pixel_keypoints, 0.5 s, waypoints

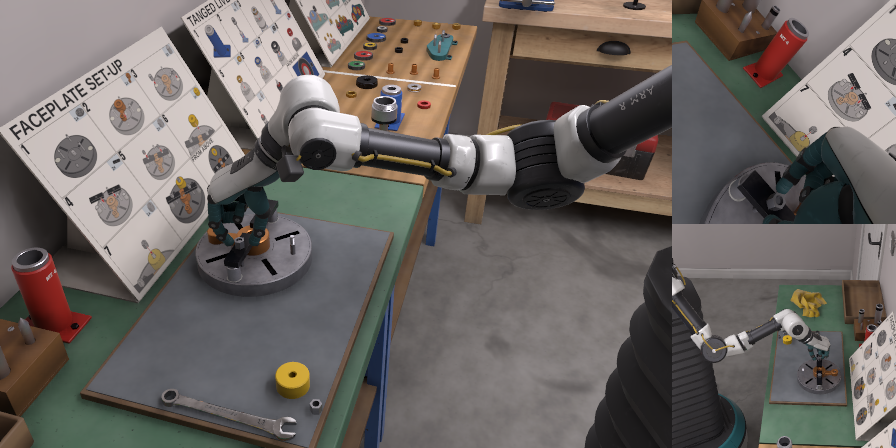R -138 20 901, 1 80 59, -100 0 1, 10, tips 15 29 124, 15 65 125, 6 44 72, -10 41 64, -21 40 58. Base. Camera 633, 0 -81 -58

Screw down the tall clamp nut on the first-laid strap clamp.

R395411502410512510397525491t500500500i500500500m500500502r500500501l501499502 B500500500
